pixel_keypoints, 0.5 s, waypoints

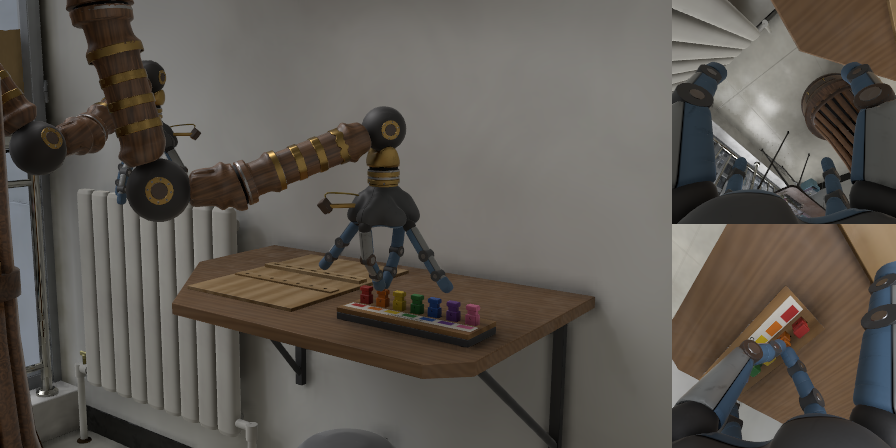R 88 105 1510, 1 99 17, 62 -14 77, 0, tips 0 -10 180, 140 0 163, 1 6 178, -137 0 166. L -455 -78 2001, 0 99 17, 88 8 -47, 195, tips 0 110 179, 110 0 179, 0 -110 179, -110 0 179. Camera 432, 0 -99 -17

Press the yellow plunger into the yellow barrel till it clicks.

R562490486558588483565584486t500504498i500500500m499497499r496500497 L316380500352456500285448499
